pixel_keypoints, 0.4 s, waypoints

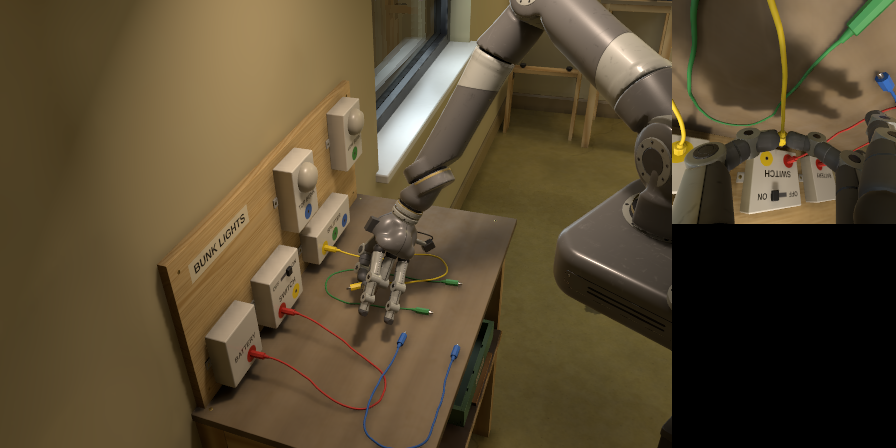R 58 131 1437, -47 82 33, 22 46 -86, 6, tips 0 -17 158, 30 110 168, 0 12 161, -30 109 169. Camera 976, -7 -82 -56

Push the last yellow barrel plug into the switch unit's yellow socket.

R547532482518591489518599493t500511494i500493504m500484490r500494504
